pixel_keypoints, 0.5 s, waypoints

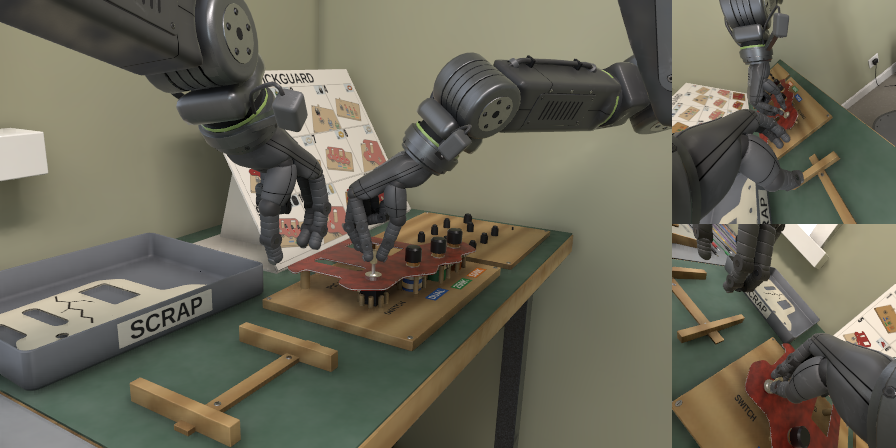R 43 30 684, -4 97 22, -95 -11 30, 2, tips 13 30 105, 20 43 106, 5 46 105, -8 35 50, -18 34 46. L -40 18 556, -1 97 26, -52 22 -82, 40, tips 13 -13 104, 20 -66 105, 6 -65 105, -8 -34 56, -18 -33 50. Base. Camera 273, 1 -96 -26

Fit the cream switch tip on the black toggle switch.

R542389503544547504528545502t502517493i499496498m499494497r499500499l500500498 L454331500438539504472517497t500500500i500501500m500499500r499500500l500500500 B500500500
